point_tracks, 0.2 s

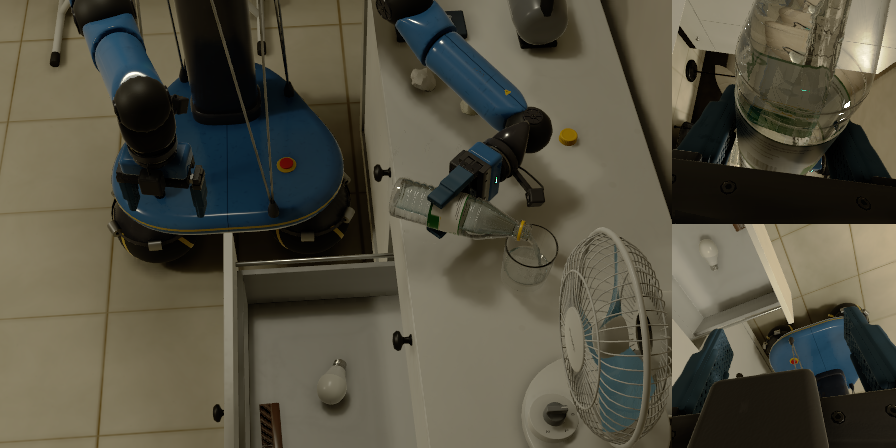R -257 -33 1489, 1 57 82, -99 -10 8, 94. L 156 -16 1485, -69 61 -39, -6 -59 -81, 67. Camera 2143, -1 -57 -82
0: (153.9, 151.9, 1.391)
1: (203.2, 205.3, 1.485)
2: (130.1, 198.1, 1.494)
10: (487.4, 166.5, 1.532)
11: (438.4, 195.1, 1.450)
12: (437.0, 229.2, 1.519)

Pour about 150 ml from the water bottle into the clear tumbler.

0: (153.6, 151.4, 1.391)
1: (203.0, 204.8, 1.485)
2: (129.8, 197.6, 1.494)
10: (487.8, 165.3, 1.530)
11: (439.0, 195.9, 1.452)
12: (437.3, 226.1, 1.514)
